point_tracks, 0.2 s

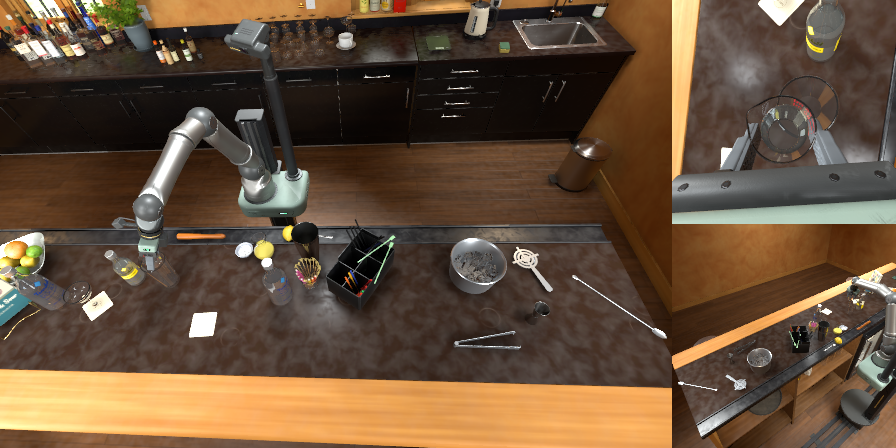R -599 115 1111, -28 72 63, -16 -68 71, 55. Base. Camera 2167, -7 -60 -80
0: (149.9, 232.2, 1.035)
1: (149.6, 267.0, 1.084)
2: (154.7, 249.7, 1.138)
base: (0.000, 0.000, 0.000)

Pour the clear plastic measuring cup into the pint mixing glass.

0: (149.7, 232.2, 1.035)
1: (149.6, 266.7, 1.084)
2: (154.5, 250.1, 1.136)
